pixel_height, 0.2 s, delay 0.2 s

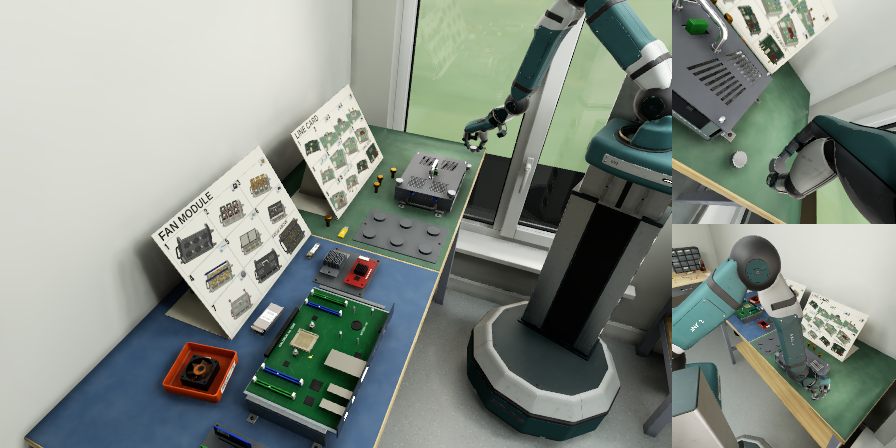R 497 769 1428, 13 97 19, -83 0 56, 9, tips 15 30 124, 15 64 125, 7 44 64. Base. Camera 832, 0 62 79, 100 0 0

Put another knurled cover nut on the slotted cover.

R455139097500488500491t501510497i501491497m500501499 B500500500
